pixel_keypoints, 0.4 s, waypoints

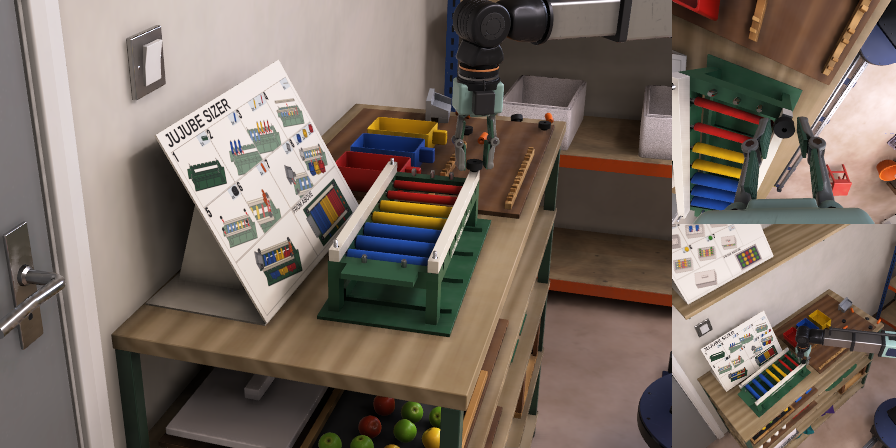R 229 -107 1594, 1 91 41, 99 -6 10, 34. Base. Camera 1526, -1 -91 -41

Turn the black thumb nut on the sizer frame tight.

R640297500633409487640394513 B501500500
